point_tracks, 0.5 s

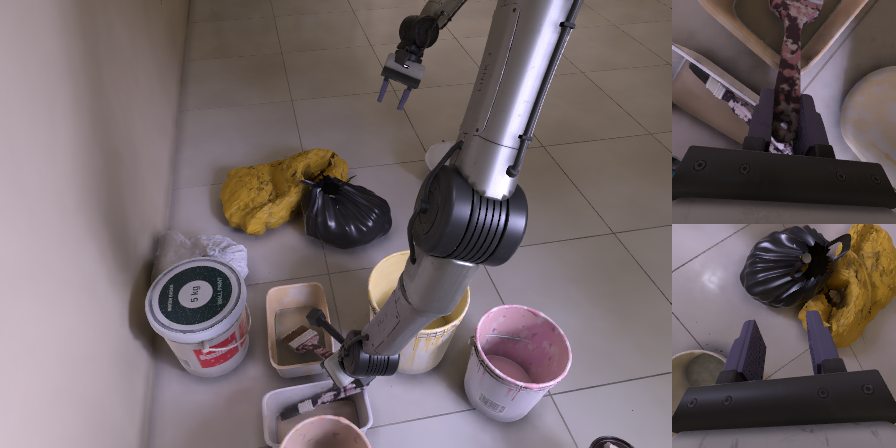R 136 -304 1171, -36 90 24, -93 -36 -3, 42. L 7 270 910, -29 37 88, 78 -45 44, 22. Base. Camera 953, 0 -70 -71
0: (409.0, 52.6, 1.141)
1: (401.5, 105.1, 1.172)
2: (378.2, 95.8, 1.170)
10: (359.1, 355.7, 0.804)
11: (346.7, 356.9, 0.919)
12: (330.1, 369.5, 0.901)
base: (0.000, 0.000, 0.000)

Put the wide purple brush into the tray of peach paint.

0: (409.0, 52.5, 1.141)
1: (401.4, 105.0, 1.172)
2: (378.1, 95.7, 1.170)
10: (359.3, 355.4, 0.805)
11: (351.8, 353.4, 0.925)
12: (325.5, 373.2, 0.896)
